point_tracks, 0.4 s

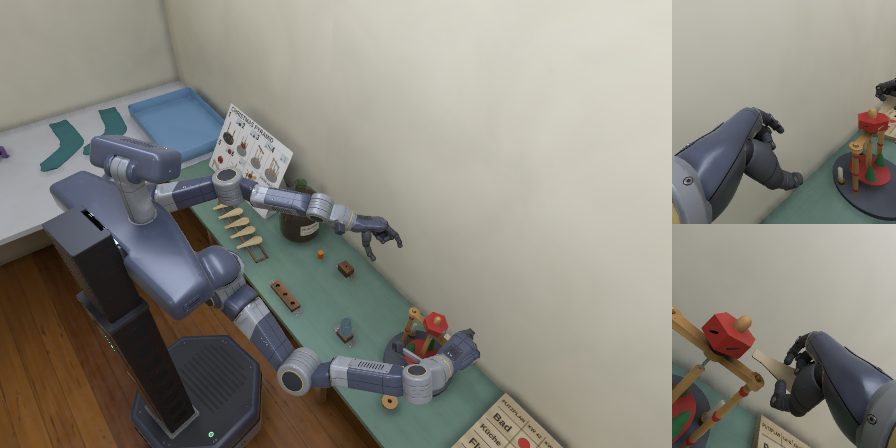R 338 333 1170, 47 34 82, 60 -80 -1, 15, tips 18 25 107, 18 66 108, 7 44 65, -10 42 57, -22 41 52. L 147 78 1302, 43 81 41, -89 44 6, 48, tips 15 -4 125, 15 -90 126, 6 -44 74, -10 -40 66, -21 -39 59. Base. Camera 1304, 6 -68 -73
0: (451.2, 343.4, 1.072)
1: (458.5, 354.1, 1.170)
2: (466.5, 343.6, 1.170)
3: (0.018, 0.025, 0.107)
4: (0.018, 0.066, 0.108)
5: (0.007, 0.044, 0.065)
6: (-0.010, 0.042, 0.057)
7: (-0.022, 0.041, 0.052)
10: (368.8, 216.3, 1.253)
11: (374.6, 254.4, 1.304)
12: (395.5, 244.3, 1.299)
13: (0.015, -0.004, 0.125)
14: (0.015, -0.090, 0.126)
15: (0.006, -0.044, 0.074)
16: (-0.010, -0.040, 0.066)
17: (-0.021, -0.039, 0.059)
base: (0.000, 0.000, 0.000)

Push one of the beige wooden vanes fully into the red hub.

0: (448.4, 341.5, 1.081)
1: (458.2, 350.5, 1.178)
2: (462.9, 344.7, 1.177)
3: (0.017, 0.028, 0.106)
4: (0.018, 0.062, 0.106)
7: (-0.021, 0.041, 0.053)
10: (368.8, 216.3, 1.253)
11: (374.6, 254.4, 1.304)
12: (395.5, 244.2, 1.300)
15: (0.006, -0.044, 0.073)
